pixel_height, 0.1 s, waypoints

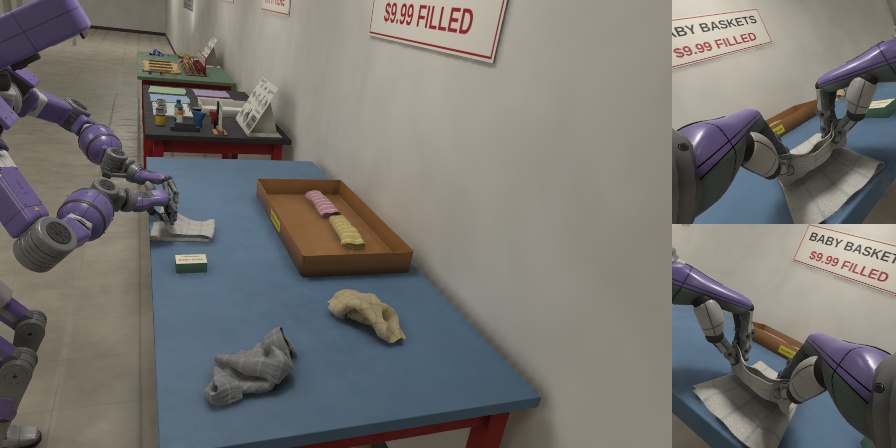R -423 629 1465, 33 83 44, 73 -53 43, 0, tips 15 38 125, 22 49 125, 4 49 126, -13 47 121. L -446 628 1553, 52 83 -22, -85 53 1, 0, tips 15 -37 126, 21 -50 126, 4 -53 127, -12 -47 122. Base. Camera 694, 5 37 93, 99 -12 0

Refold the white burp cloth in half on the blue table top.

R164222047497500504500t502522492i498488495m501493496 L166210049500500506500t502477491i499512495m501509495r500499500 B500499500
